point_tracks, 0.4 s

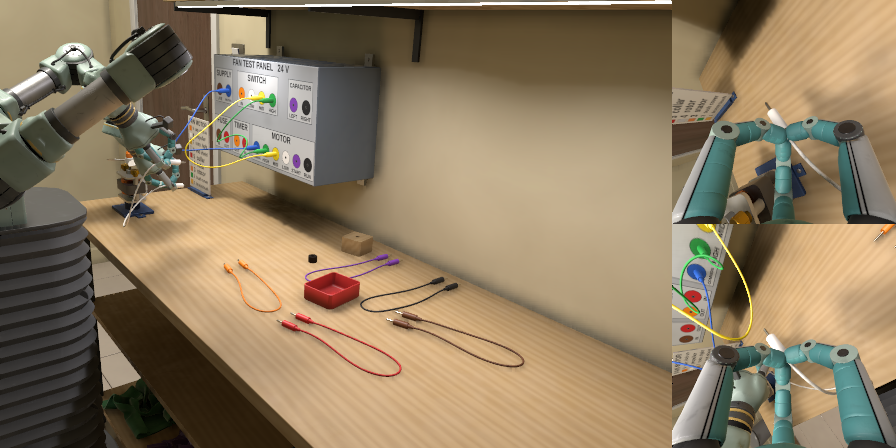R -413 -153 1411, 39 57 72, -59 76 -27, 1, tips 0 -6 130, 9 4 133, -9 4 133. L -461 -109 1626, 35 59 73, 49 55 -68, 1, tips 0 11 132, 5 -2 129, -8 -5 132. Base. Camera 533, 5 -95 -31
0: (135.4, 127.2, 1.325)
1: (169.7, 157.7, 1.414)
2: (164.1, 163.9, 1.409)
3: (0.000, -0.006, 0.130)
4: (0.009, 0.004, 0.133)
5: (-0.009, 0.004, 0.133)
10: (147.1, 156.0, 1.539)
11: (173.3, 186.4, 1.619)
12: (171.0, 182.6, 1.634)
13: (0.000, 0.011, 0.132)
14: (0.005, -0.002, 0.129)
15: (-0.008, -0.005, 0.132)
base: (0.000, 0.000, 0.000)

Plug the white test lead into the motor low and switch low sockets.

0: (153.9, 103.6, 1.272)
1: (192.7, 131.0, 1.364)
2: (187.2, 137.4, 1.363)
3: (0.000, 0.001, 0.126)
4: (-0.006, -0.004, 0.121)
5: (0.005, -0.003, 0.122)
10: (126.6, 129.5, 1.471)
11: (161.0, 160.1, 1.542)
12: (159.8, 156.8, 1.557)
13: (0.000, 0.001, 0.125)
14: (-0.005, 0.003, 0.122)
15: (0.005, 0.004, 0.121)
